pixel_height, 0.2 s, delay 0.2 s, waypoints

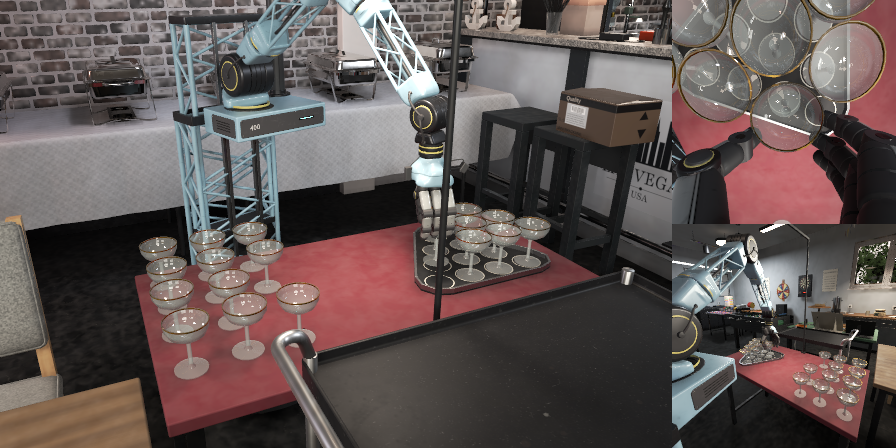R 232 555 1328, 2 100 -1, 19 -1 -98, 63, tips 0 -42 176, 30 53 178, 0 45 178, -30 54 178. Base. Camera 689, 0 39 92, 100 1 0

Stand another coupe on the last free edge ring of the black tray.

R428226118500500499485t500507499i500494500m500496500r500500500
